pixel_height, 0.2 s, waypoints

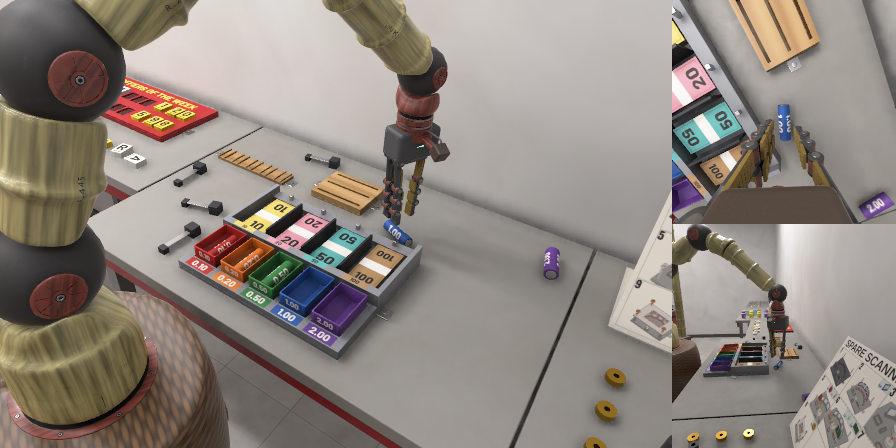R 153 562 812, 0 100 0, 86 0 51, 31. Base. Camera 630, 2 60 80, 100 -4 0

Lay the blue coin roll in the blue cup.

R401207067500500500500 B500500500
